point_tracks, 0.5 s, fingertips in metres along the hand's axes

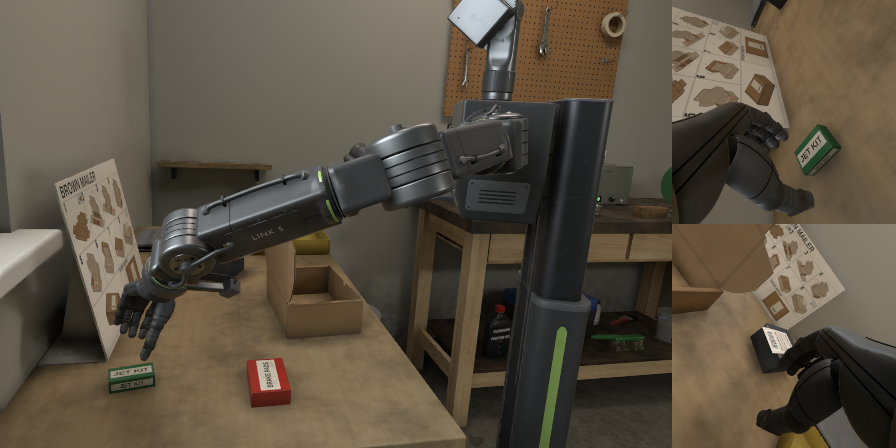R -49 -36 1351, -33 93 18, -80 -18 -57, 49, tips 12 9 104, 18 70 106, 3 70 105, -11 70 102, -23 72 92. L -283 172 720, -35 93 5, 46 22 -86, 58, tips 13 -4 104, 18 -74 105, 3 -74 105, -11 -75 103, -23 -75 92. Base. Camera 1221, 5 -98 -21
0: (331.5, 168.4, 1.329)
1: (327.4, 212.3, 1.370)
2: (306.9, 207.5, 1.331)
3 thumb: (0.012, 0.009, 0.104)
4 index: (0.018, 0.070, 0.106)
5 middle: (0.003, 0.070, 0.105)
6 ring: (-0.011, 0.070, 0.102)
7 little: (-0.023, 0.072, 0.092)
10: (169.5, 264.0, 0.714)
11: (145.2, 352.1, 0.687)
12: (138.7, 329.6, 0.753)
13 thumb: (0.013, -0.004, 0.104)
14 index: (0.018, -0.074, 0.105)
15 middle: (0.003, -0.074, 0.105)
16 ring: (-0.011, -0.075, 0.103)
17 little: (-0.023, -0.075, 0.092)
base: (0.000, 0.000, 0.000)

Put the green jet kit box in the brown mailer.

0: (333.3, 168.0, 1.330)
1: (329.0, 211.8, 1.371)
2: (308.4, 206.9, 1.331)
3 thumb: (0.013, 0.009, 0.104)
4 index: (0.018, 0.070, 0.105)
5 middle: (0.004, 0.069, 0.105)
6 ring: (-0.010, 0.070, 0.102)
7 little: (-0.023, 0.071, 0.092)
10: (172.5, 262.0, 0.714)
11: (148.1, 350.0, 0.686)
12: (141.3, 327.6, 0.753)
14 index: (0.018, -0.075, 0.105)
15 middle: (0.003, -0.075, 0.105)
17 little: (-0.023, -0.076, 0.092)
base: (0.009, 0.003, -0.038)
